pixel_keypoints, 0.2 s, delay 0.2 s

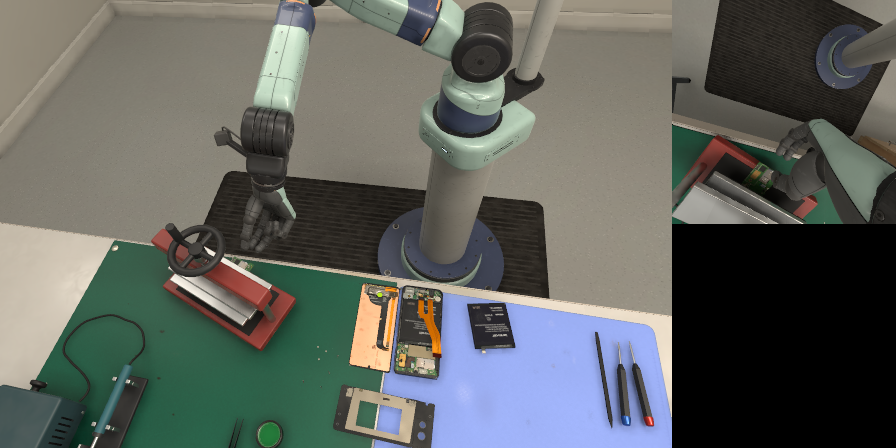R -163 39 830, -39 92 10, 36 5 93, 22, tips 15 28 124, 23 65 125, 7 66 125, -10 40 67, -21 39 60. Camera 742, -9 -54 -83

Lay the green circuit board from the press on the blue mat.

R431462496401548493415548500t500500500i500500500m500500500r500500499l500500499
